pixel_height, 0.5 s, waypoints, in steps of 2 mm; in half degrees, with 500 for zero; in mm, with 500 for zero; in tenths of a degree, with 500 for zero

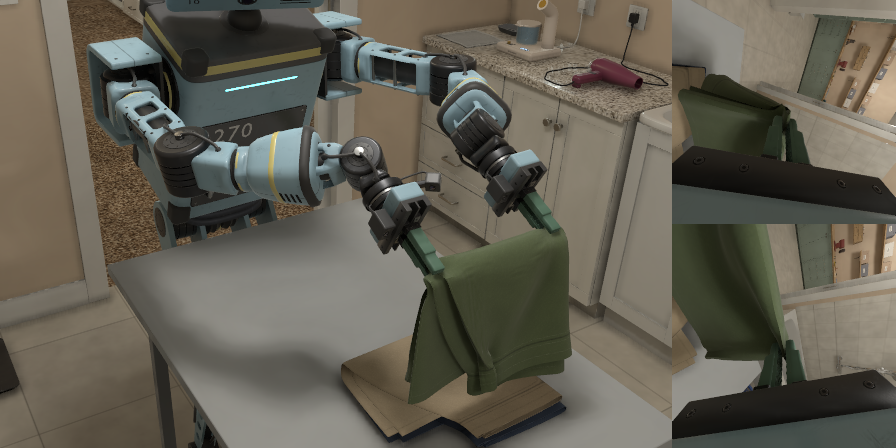R 152 606 977, 48 46 -75, 25 -89 -38, 8. L 352 604 1102, 48 46 -74, 25 -89 -39, 7. Base. Camera 1723, 1 48 88, 100 -2 0

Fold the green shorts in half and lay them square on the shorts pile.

R431268559500500500499 L548227560500500500497 B500500500
